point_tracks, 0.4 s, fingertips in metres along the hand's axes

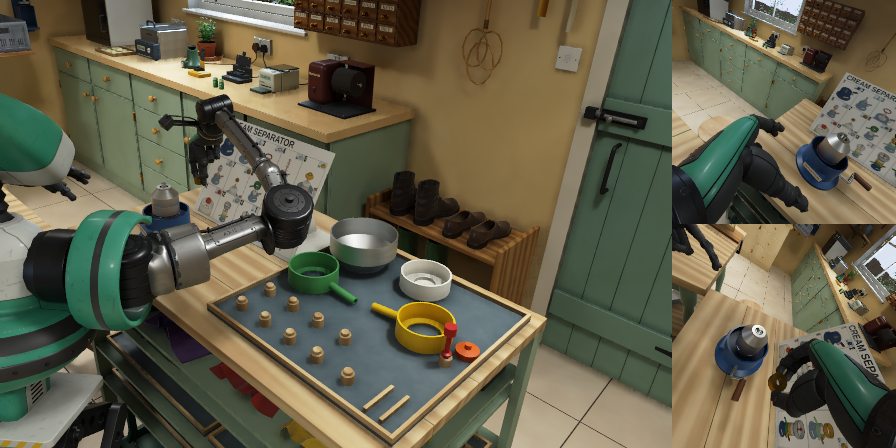R -331 -116 1362, -5 89 45, -44 -42 79, 23, tips 15 26 124, 23 65 126, 6 62 125, -10 43 56, -22 42 51. L -635 -91 1366, 78 50 38, 14 45 -88, 96, tips 15 12 123, 23 -106 124, 6 -106 125, -10 -40 66, -21 -39 60. Base. Camera 738, 5 -89 -45
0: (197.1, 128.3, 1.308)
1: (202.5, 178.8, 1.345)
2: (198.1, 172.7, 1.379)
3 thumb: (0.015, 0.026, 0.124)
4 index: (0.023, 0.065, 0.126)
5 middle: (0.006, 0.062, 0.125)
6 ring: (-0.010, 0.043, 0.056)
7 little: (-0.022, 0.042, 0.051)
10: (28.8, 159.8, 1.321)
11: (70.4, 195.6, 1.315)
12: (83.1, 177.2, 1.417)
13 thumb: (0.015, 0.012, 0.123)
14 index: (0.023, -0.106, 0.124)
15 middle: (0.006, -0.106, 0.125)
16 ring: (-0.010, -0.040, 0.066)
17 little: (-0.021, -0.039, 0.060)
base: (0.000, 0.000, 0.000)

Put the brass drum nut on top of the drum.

0: (197.1, 128.2, 1.308)
1: (201.7, 177.6, 1.351)
2: (198.9, 173.6, 1.372)
3 thumb: (0.015, 0.036, 0.122)
4 index: (0.022, 0.059, 0.123)
5 middle: (0.006, 0.059, 0.124)
6 ring: (-0.011, 0.042, 0.056)
10: (43.4, 162.4, 1.308)
11: (84.2, 199.3, 1.299)
12: (97.8, 180.4, 1.402)
15 middle: (0.005, -0.106, 0.125)
17 little: (-0.021, -0.038, 0.061)
base: (0.016, 0.023, 0.034)
